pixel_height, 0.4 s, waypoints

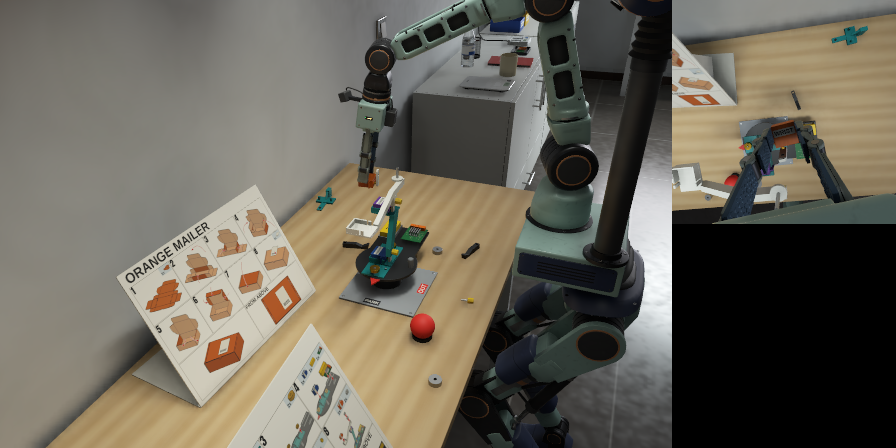R 47 603 1294, -14 99 4, 30 0 95, 39. Base. Camera 865, -2 50 86, 100 4 0

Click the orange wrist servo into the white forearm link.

R359179311499510500491
